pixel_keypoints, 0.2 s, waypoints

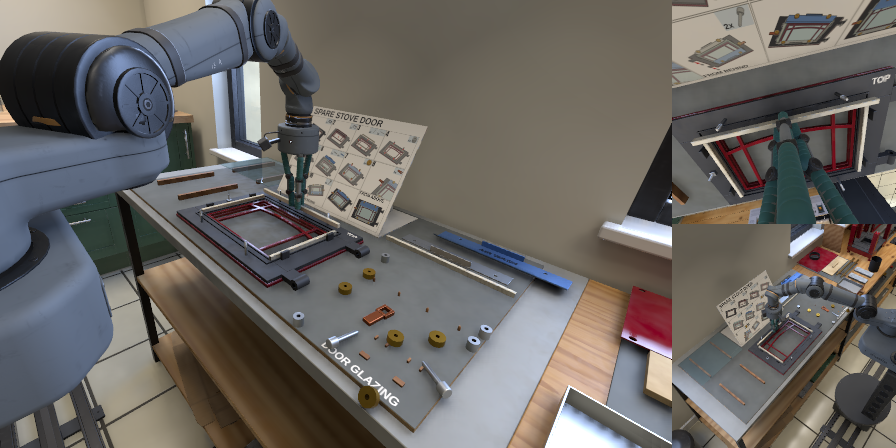R -104 -58 867, -7 90 43, 97 17 -20, 14. Base. Camera 385, 7 -90 -43

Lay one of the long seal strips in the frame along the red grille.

R461402504456467501463469505 B500500500
